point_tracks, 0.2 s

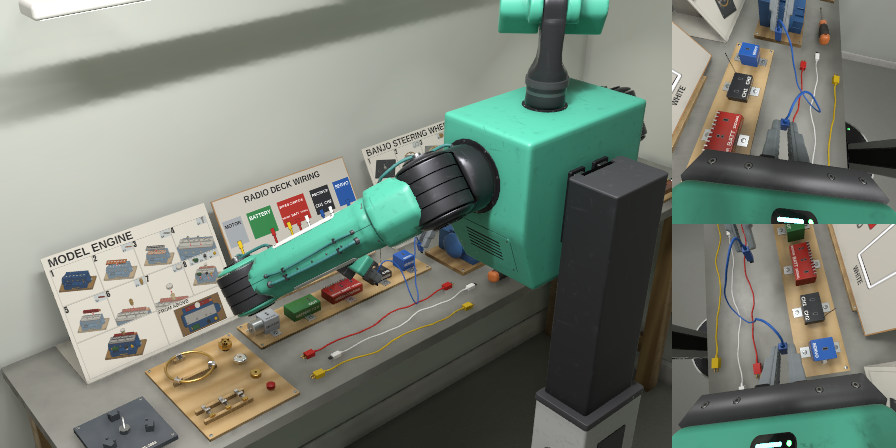R 228 46 2186, -40 91 12, -62 -36 70, 12. L 93 126 2053, 54 44 72, 63 36 -69, 12. Base. Camera 1202, -3 -88 -48
0: (440.8, 198.9, 2.172)
1: (426.0, 243.0, 2.175)
2: (417.7, 238.4, 2.197)
10: (347.1, 254.3, 1.966)
11: (377.1, 276.9, 2.042)
12: (368.5, 271.7, 2.064)
base: (0.000, 0.000, 0.000)

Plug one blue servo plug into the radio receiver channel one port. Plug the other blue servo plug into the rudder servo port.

0: (442.3, 199.0, 2.194)
1: (422.5, 240.2, 2.190)
2: (417.3, 237.4, 2.204)
10: (355.4, 253.9, 1.992)
11: (385.7, 271.0, 2.072)
12: (380.3, 267.8, 2.086)
